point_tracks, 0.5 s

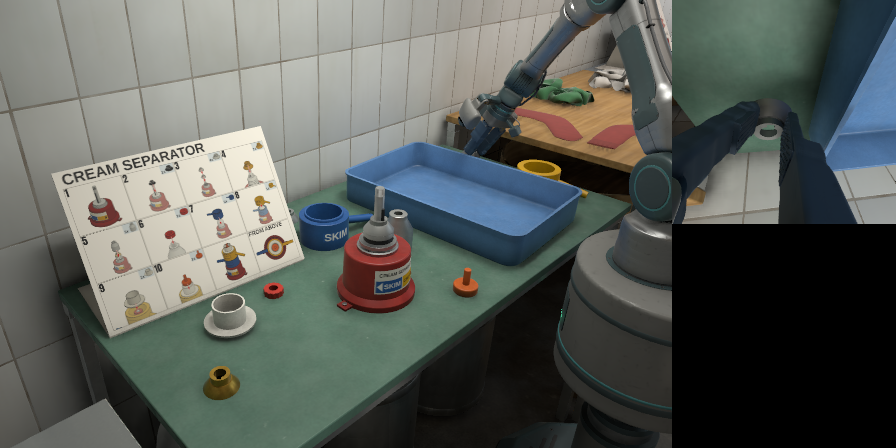R 390 -215 1587, -40 65 64, -84 3 -55, 28. Base. Camera 637, 0 -88 -47
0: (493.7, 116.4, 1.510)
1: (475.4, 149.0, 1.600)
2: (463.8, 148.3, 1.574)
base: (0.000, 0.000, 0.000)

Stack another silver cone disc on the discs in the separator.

0: (492.4, 94.0, 1.382)
1: (471.2, 131.0, 1.469)
2: (461.2, 130.2, 1.448)
